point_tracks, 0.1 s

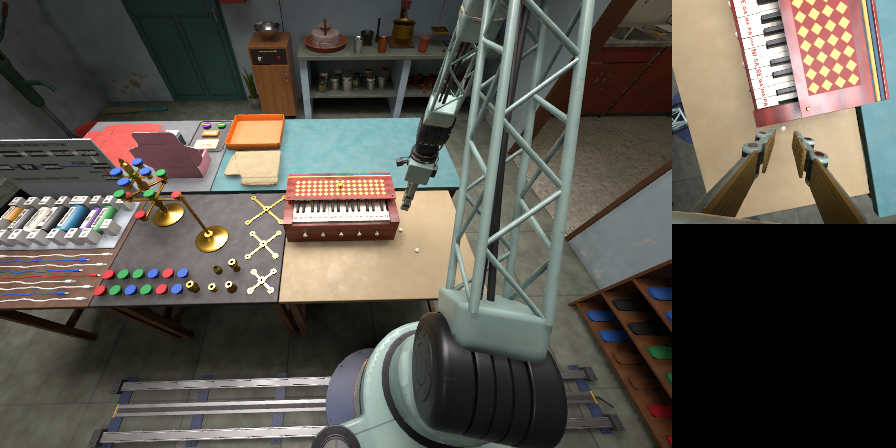R 296 -93 1047, -2 59 81, 32 -76 56, 34. Base. Camera 1000, 0 -59 -81
0: (413.0, 180.2, 0.950)
1: (404.3, 205.6, 1.032)
2: (406.4, 196.5, 1.062)
base: (0.000, 0.000, 0.000)

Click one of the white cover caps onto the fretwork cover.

0: (413.3, 190.7, 0.987)
1: (405.9, 214.5, 1.069)
2: (406.9, 205.2, 1.099)
